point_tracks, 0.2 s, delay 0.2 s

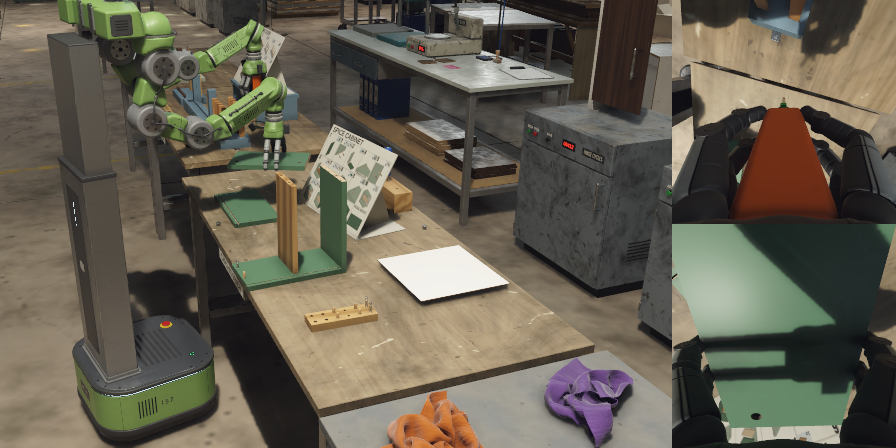R -213 -220 2671, 0 92 39, 10 -38 92, 126, tips 19 -86 139, 18 85 139, -18 86 139, -18 -86 138. L -317 -500 2995, 0 92 39, 82 -22 53, 35, tips 20 24 145, 18 -26 146, -18 -25 146, -18 26 146. Base. Camera 988, 0 -92 -39
0: (273.3, 127.4, 2.625)
1: (270.8, 167.1, 2.604)
2: (277.8, 154.3, 2.739)
3: (0.019, -0.086, 0.139)
4: (0.018, 0.085, 0.139)
5: (-0.018, 0.086, 0.139)
6: (-0.018, -0.086, 0.138)
10: (253.3, 65.8, 2.949)
11: (260.7, 95.3, 3.010)
12: (248.5, 97.2, 2.981)
13: (0.020, 0.024, 0.145)
14: (0.018, -0.026, 0.146)
15: (-0.018, -0.025, 0.146)
16: (-0.018, 0.026, 0.146)
base: (0.000, 0.000, 0.000)

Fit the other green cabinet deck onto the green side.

0: (273.5, 127.2, 2.623)
1: (270.9, 166.9, 2.603)
2: (277.9, 154.0, 2.737)
3: (0.019, -0.053, 0.148)
4: (0.018, 0.037, 0.150)
5: (-0.018, 0.035, 0.150)
6: (-0.018, -0.033, 0.149)
10: (253.3, 65.4, 2.946)
11: (259.0, 95.2, 3.004)
12: (250.1, 96.6, 2.982)
13: (0.019, -0.006, 0.131)
14: (0.017, 0.018, 0.123)
15: (-0.019, 0.018, 0.123)
16: (-0.019, -0.017, 0.124)
base: (-0.011, -0.002, -0.210)
